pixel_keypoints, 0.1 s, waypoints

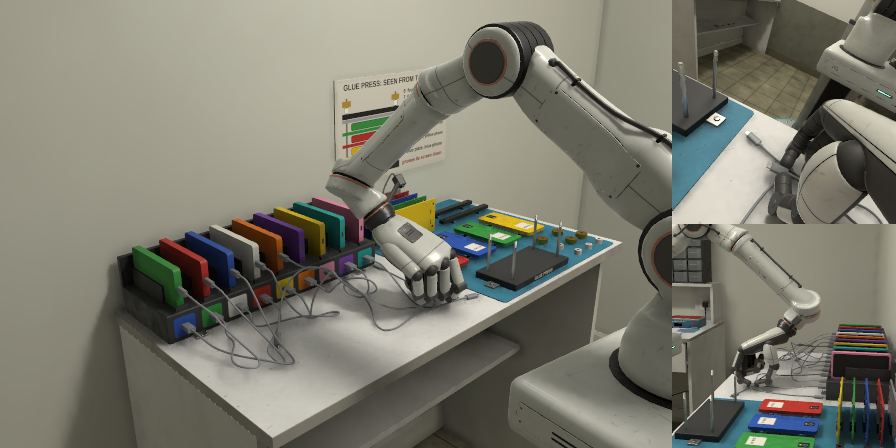R 200 150 1251, 24 85 46, 70 17 -69, 0, tips 24 52 154, 26 80 156, 9 62 90, -14 58 81, -31 59 73. Base. Camera 572, -2 -94 -34

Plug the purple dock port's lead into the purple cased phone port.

R590529497595603497603607497t501505498i501495497m500501499r499502499l501500500 B500500500
